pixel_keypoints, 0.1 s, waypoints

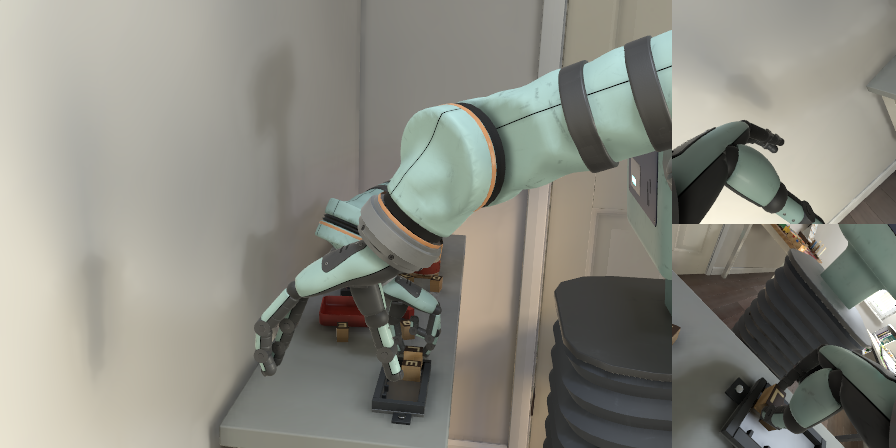R 112 175 1062, -1 96 30, 98 7 -18, 12, tips 13 21 105, 13 54 105, 6 38 53. L -3 112 606, 0 96 29, 98 6 -19, 81, tips 13 10 103, 18 -89 104, 3 -90 105. Base. Camera 513, 0 -96 -28

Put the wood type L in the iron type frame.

R580571503570689500585691502t501515496i502487496m500500500 L495493500557714500436697500 B500500500
